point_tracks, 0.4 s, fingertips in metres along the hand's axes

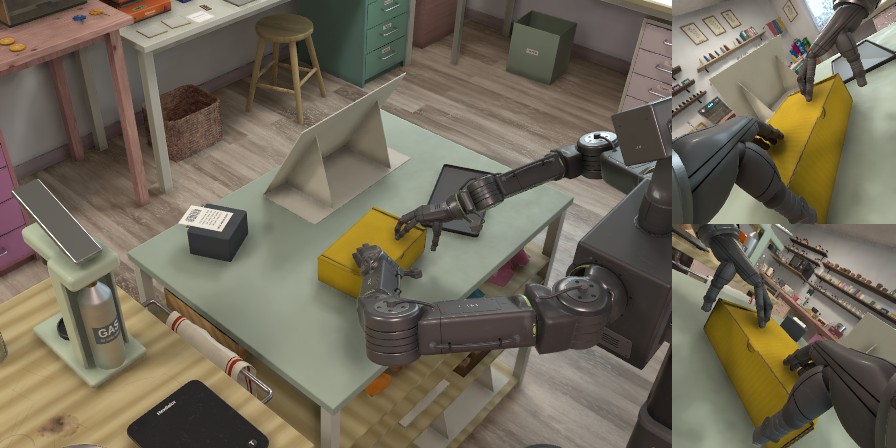R 193 42 1805, -34 77 54, -94 -32 -13, 80, tips 13 -7 104, 18 86 105, 3 86 105, -10 86 102, -23 85 87. L 88 112 1716, 1 55 84, 20 82 -54, 81, tips 13 10 103, 18 -89 104, 4 -91 105, -11 -90 102, -24 -87 86. Base. Camera 2027, 1 -78 -62
0: (435.9, 201.0, 1.740)
1: (434.3, 246.9, 1.812)
2: (395.9, 233.6, 1.798)
3 thumb: (0.013, -0.007, 0.104)
4 index: (0.018, 0.086, 0.105)
5 middle: (0.003, 0.086, 0.105)
6 ring: (-0.010, 0.086, 0.102)
7 little: (-0.023, 0.085, 0.087)
10: (375.2, 244.5, 1.615)
11: (378.6, 291.0, 1.689)
12: (368.4, 253.4, 1.743)
13 thumb: (0.013, 0.010, 0.103)
14 index: (0.018, -0.089, 0.104)
15 middle: (0.004, -0.091, 0.105)
16 ring: (-0.011, -0.090, 0.102)
17 little: (-0.024, -0.087, 0.086)
base: (0.000, 0.000, 0.000)

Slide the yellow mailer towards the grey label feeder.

0: (408.8, 200.6, 1.736)
1: (410.5, 246.0, 1.809)
2: (371.6, 233.2, 1.801)
3 thumb: (0.012, -0.007, 0.105)
5 middle: (0.003, 0.084, 0.106)
7 little: (-0.023, 0.085, 0.088)
10: (353.1, 236.8, 1.624)
11: (357.7, 286.6, 1.687)
12: (343.2, 252.3, 1.746)
14 index: (0.017, -0.089, 0.104)
15 middle: (0.004, -0.089, 0.105)
16 ring: (-0.010, -0.091, 0.102)
17 little: (-0.024, -0.088, 0.086)
